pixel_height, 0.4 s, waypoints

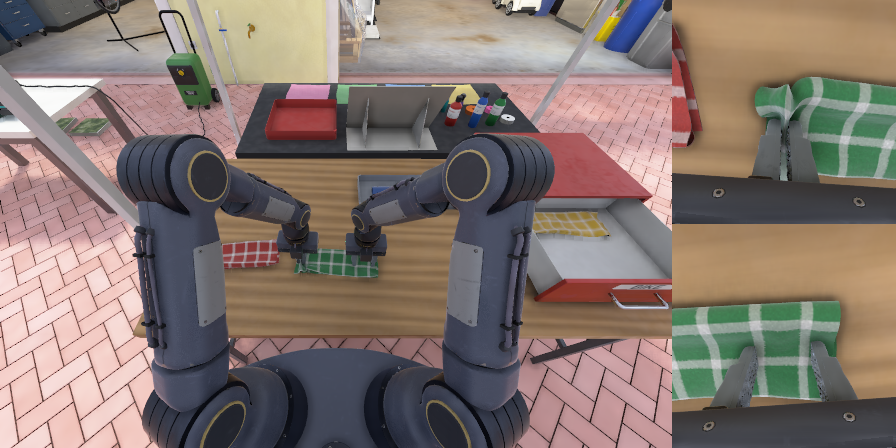R 85 675 384, 2 100 -1, 100 -2 -5, 46. L -108 677 396, -1 100 0, 100 2 -4, 5. Base. Head 0 52. Camera 693, 0 78 62, 100 0 0

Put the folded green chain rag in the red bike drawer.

R362262009 L301259012500500500495 B500500500
